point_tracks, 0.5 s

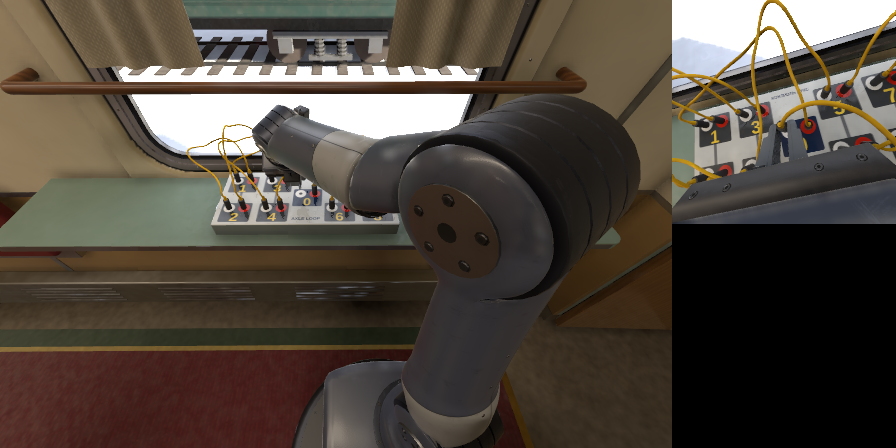R -90 -115 643, -2 10 100, 100 -4 3, 13. Base. Head 0 50. Camera 521, 0 -65 -76
0: (289.8, 157.1, 0.523)
1: (290.0, 174.5, 0.642)
2: (303.9, 174.1, 0.643)
base: (0.000, 0.000, 0.000)
head: (0.000, 0.865)

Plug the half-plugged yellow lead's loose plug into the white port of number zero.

0: (291.1, 166.1, 0.539)
1: (293.8, 181.8, 0.658)
2: (302.1, 181.5, 0.659)
